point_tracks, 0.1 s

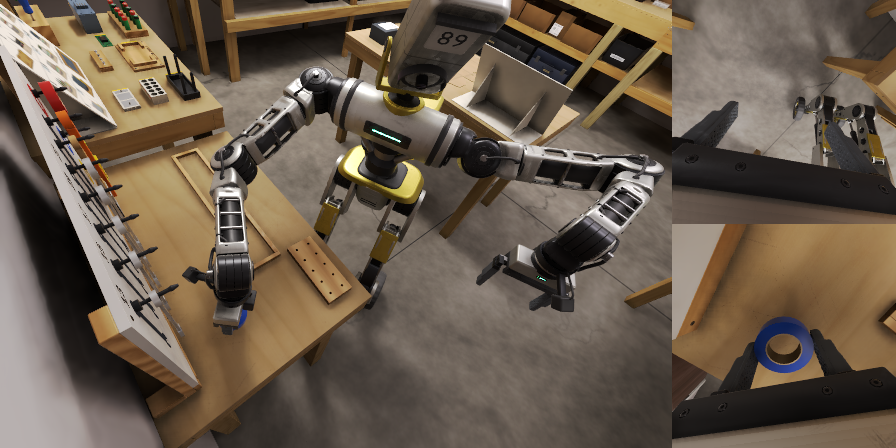R -237 206 685, -28 58 77, 4 -79 61, 65. L 377 148 659, -16 59 79, -89 -43 15, 110. Base. Camera 760, 16 -59 -79
0: (231.8, 291.8, 0.593)
1: (226.3, 332.0, 0.659)
2: (235.6, 295.6, 0.711)
10: (545.7, 264.1, 0.564)
11: (478.3, 277.2, 0.668)
12: (536.1, 304.5, 0.649)
base: (0.000, 0.000, 0.000)

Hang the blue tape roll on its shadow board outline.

0: (227.6, 262.6, 0.602)
1: (213.3, 303.5, 0.662)
2: (219.4, 271.2, 0.710)
10: (545.7, 263.9, 0.564)
11: (478.3, 277.1, 0.668)
12: (536.2, 304.4, 0.649)
